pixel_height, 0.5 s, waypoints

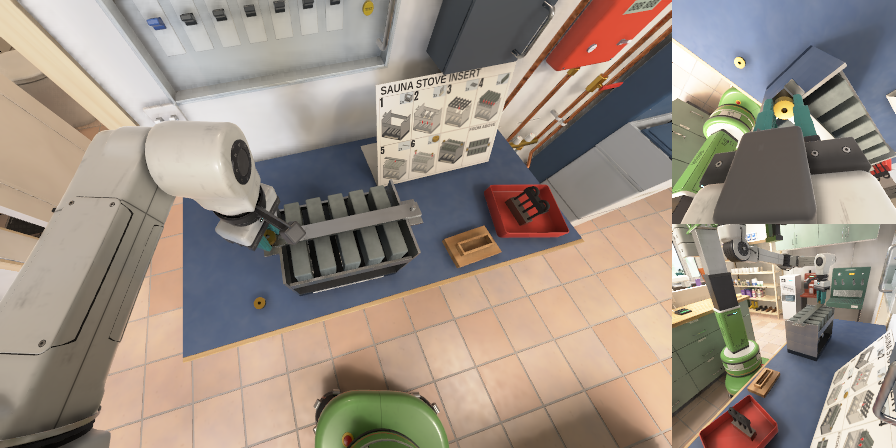R -134 410 156, -1 100 0, 33 0 94, 27. Camera 650, 0 91 41, 100 0 0

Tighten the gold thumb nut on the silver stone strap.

R267236239498635500492
